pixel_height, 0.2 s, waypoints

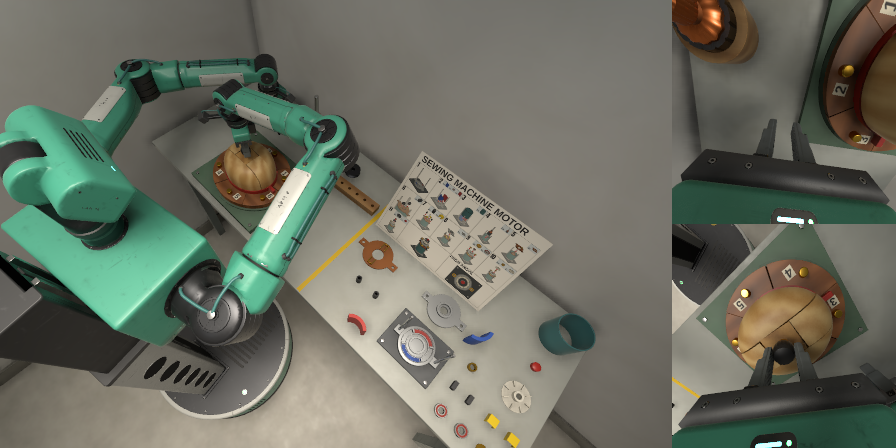R -255 848 722, 0 100 0, -30 0 95, 31. L -191 914 923, -1 100 0, -70 0 -71, 22. Base. Camera 1015, 4 88 47, 100 -4 0

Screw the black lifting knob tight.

R245149164499558500498 L273118101500500500500 B500500500
